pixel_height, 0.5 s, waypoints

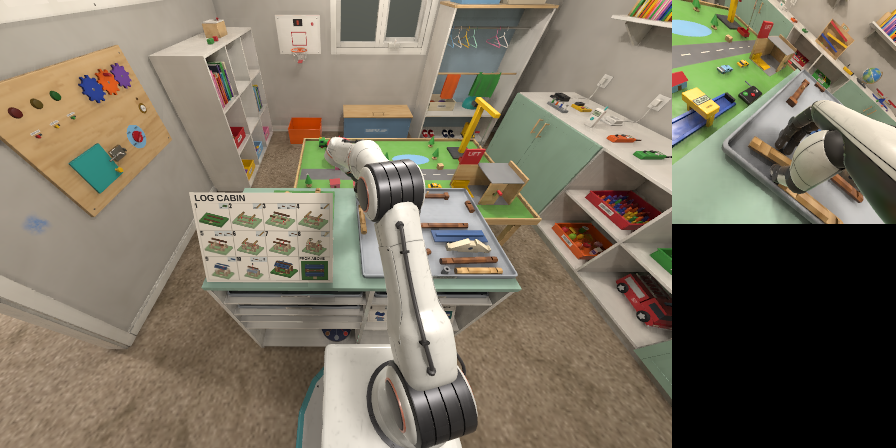R 141 659 729, 0 100 0, 99 0 14, 29, tips 22 41 176, 34 92 178, 9 92 178, -14 57 94, -30 56 84. Base. Head 0 48. Camera 692, 0 74 67, 100 0 0

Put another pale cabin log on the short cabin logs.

R367200030500501500492t500504500i500496500m500495500r500500500l501500501 B500500500 E499500
